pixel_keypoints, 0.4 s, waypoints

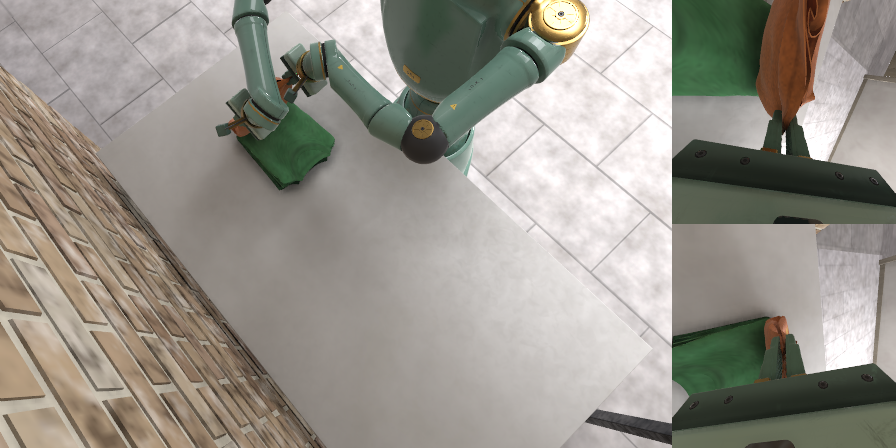R -237 -259 1127, -44 -10 89, -59 -71 -38, 7. L -120 -371 1156, -47 -10 88, -57 -73 -39, 7. Base. Camera 1979, -6 -30 -95

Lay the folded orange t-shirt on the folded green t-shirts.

R451396556436402547431393550 L500334554476334549481342547 B500500500
